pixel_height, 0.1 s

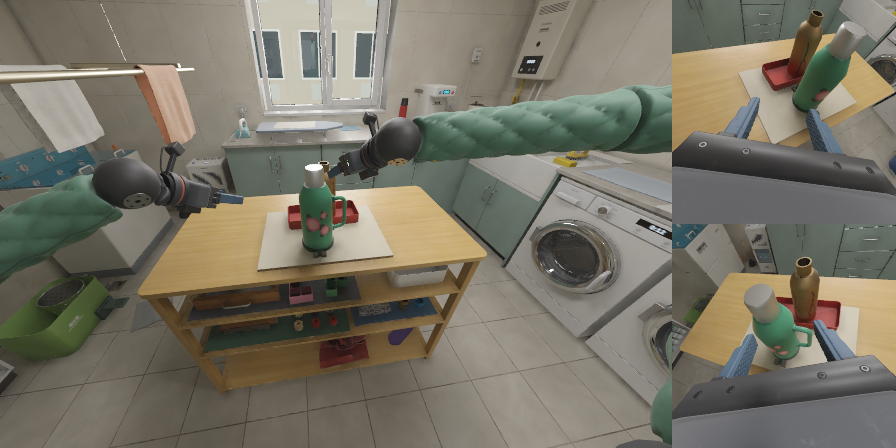R 25 241 597, -46 56 69, 83 0 56, 80. L -282 281 518, 38 53 76, 89 0 -45, 66. Base. Head -8 35. Camera 572, 0 58 82, 100 0 0

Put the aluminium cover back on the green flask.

done
